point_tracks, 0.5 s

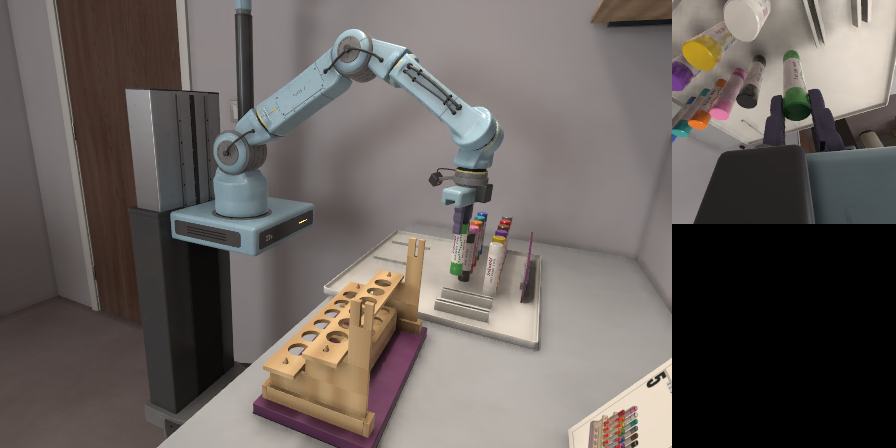R 273 3 852, -4 96 28, -68 18 -71, 25. Base. Camera 382, 4 -96 -28
0: (470.9, 168.4, 0.818)
1: (467.9, 222.7, 0.868)
2: (458.3, 226.6, 0.836)
base: (0.000, 0.000, 0.000)

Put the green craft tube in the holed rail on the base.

0: (429.0, 143.7, 0.748)
1: (426.2, 205.4, 0.788)
2: (419.3, 206.6, 0.776)
